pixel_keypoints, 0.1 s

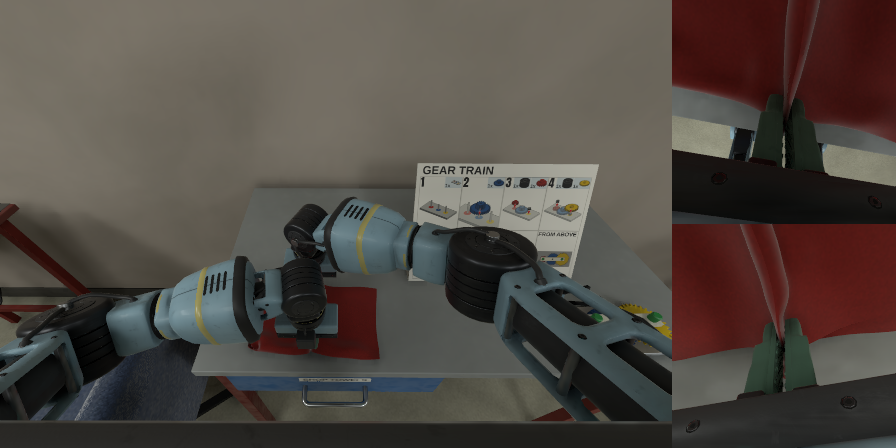R -55 153 684, 0 70 71, -100 0 0, 5. L -52 248 588, 0 71 70, 100 1 -1, 5. Base. Head 0 45. Camera 1428, 0 -71 -71

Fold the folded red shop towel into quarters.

R473521437483573445469573445 L468610424481658435465658435 B500500500
